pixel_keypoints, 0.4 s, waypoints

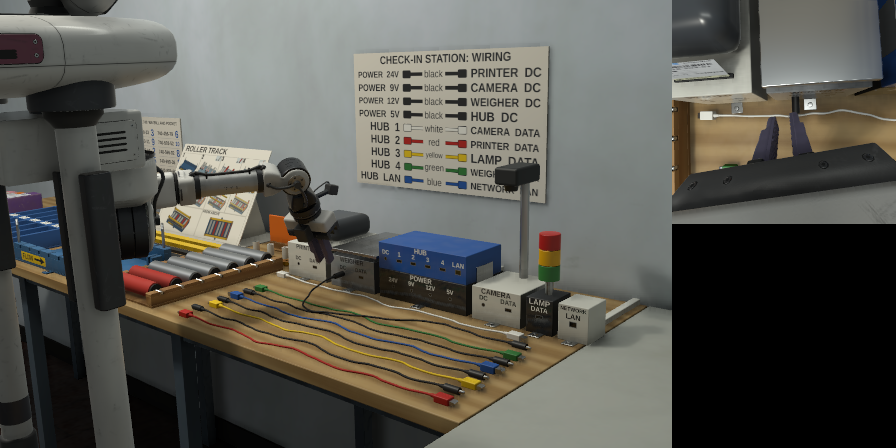R -27 74 1759, 29 78 55, 83 8 -56, 17. Base. Camera 523, -4 -98 -21

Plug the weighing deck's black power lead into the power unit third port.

R466477521466545512481543520 B500500500
